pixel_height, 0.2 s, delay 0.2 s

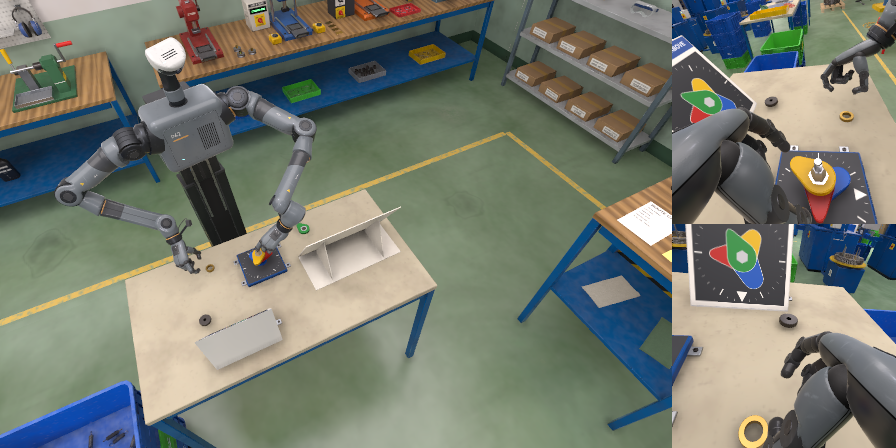R -634 1345 893, 45 89 7, 3 6 -100, 28, tips 17 16 111, 27 77 112, 6 44 74, -13 41 66. L -329 1248 922, -29 91 29, 61 -5 79, 43, tips 17 -6 124, 27 -87 125, 6 -44 75, -13 -40 66. Base. Camera 1415, -3 77 63, 100 4 0

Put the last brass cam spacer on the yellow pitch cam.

R200263051501492496493t500504499i500495498m500500497r500500497 L270237168511471514501t500500500i500500500m500500500r500500500
